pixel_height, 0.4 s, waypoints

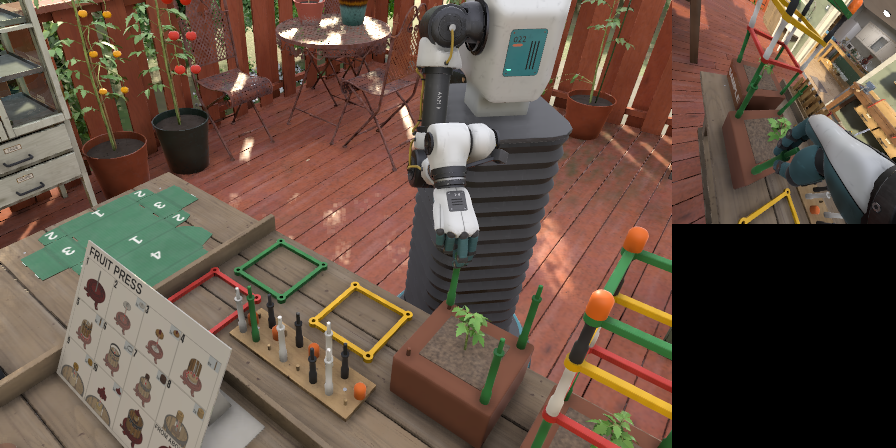R 240 622 736, 3 100 -5, 9 -5 -100, 5, tips 15 37 124, 24 55 126, 6 57 125, -10 43 56, -22 41 51. Base. Camera 869, 0 59 81, 100 0 0

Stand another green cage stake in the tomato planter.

R457263232500500500495t500511497i498493498m500494497r500500500l501500501 B500500500
